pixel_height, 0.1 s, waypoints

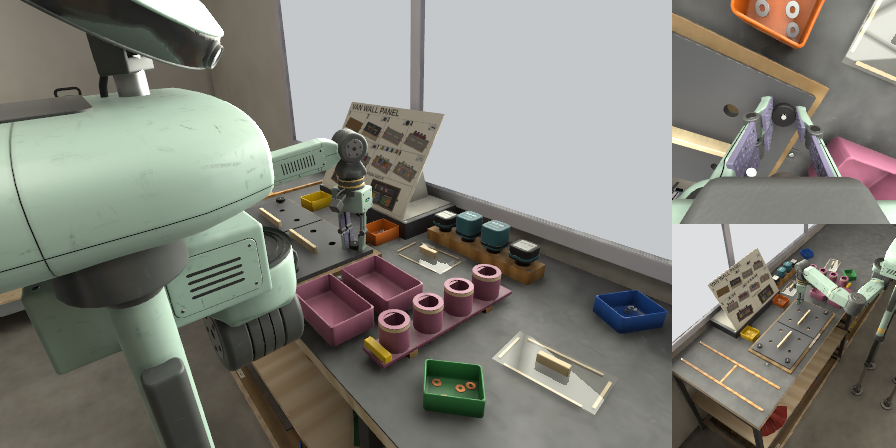R 13 466 900, 0 100 0, 84 0 -54, 28. Base. Camera 514, -3 42 91, 100 7 0

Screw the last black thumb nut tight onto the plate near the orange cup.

R354241048500500500512 B500500500
